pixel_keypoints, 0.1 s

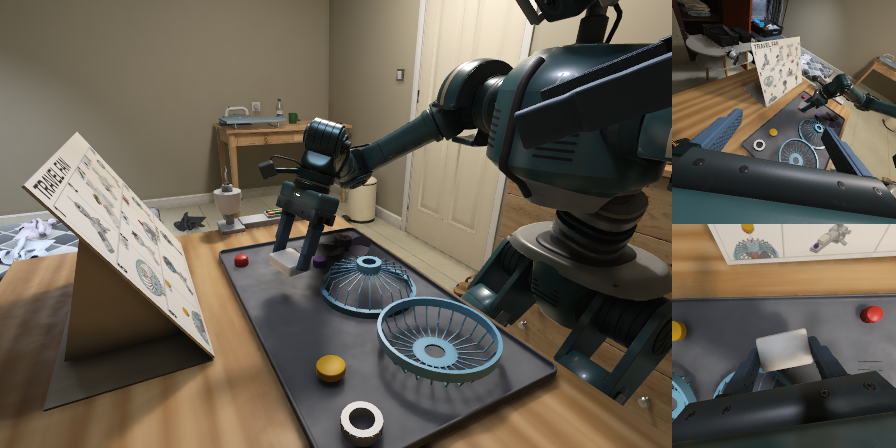R -78 56 646, -29 95 11, -64 -28 72, 66. L 142 -76 241, -74 21 63, 54 -38 75, 110. Base. Camera 362, 2 -93 -36

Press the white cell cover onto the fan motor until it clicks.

R473442531462547542445524537 L920161501 B500500500
